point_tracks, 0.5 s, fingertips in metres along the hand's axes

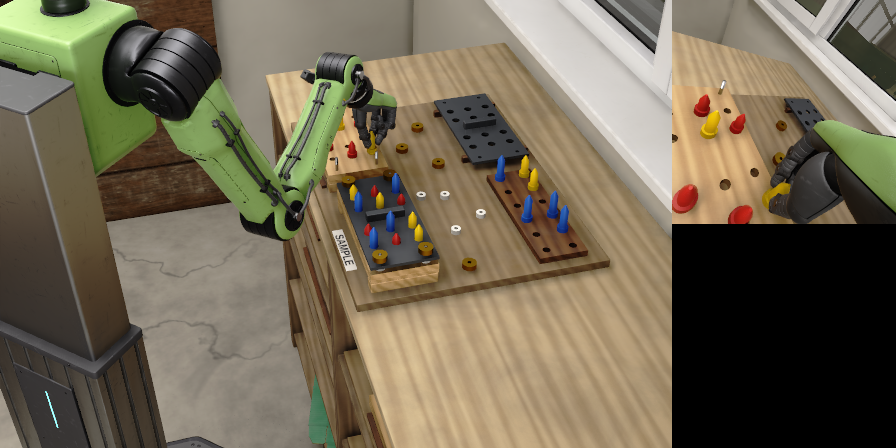R 71 -169 1822, 4 80 60, 67 -47 58, 6, tips 16 35 125, 24 57 126, 7 55 126, -10 41 61. Base. Camera 1060, -4 -80 -60
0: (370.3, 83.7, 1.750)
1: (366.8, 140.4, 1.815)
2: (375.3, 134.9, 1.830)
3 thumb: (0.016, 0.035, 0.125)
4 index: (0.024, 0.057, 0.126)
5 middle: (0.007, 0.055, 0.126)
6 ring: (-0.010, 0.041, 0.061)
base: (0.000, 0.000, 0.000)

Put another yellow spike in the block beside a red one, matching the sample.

0: (370.4, 86.6, 1.754)
1: (366.4, 143.4, 1.817)
2: (375.9, 137.2, 1.835)
3 thumb: (0.016, 0.032, 0.125)
4 index: (0.024, 0.059, 0.126)
5 middle: (0.007, 0.057, 0.126)
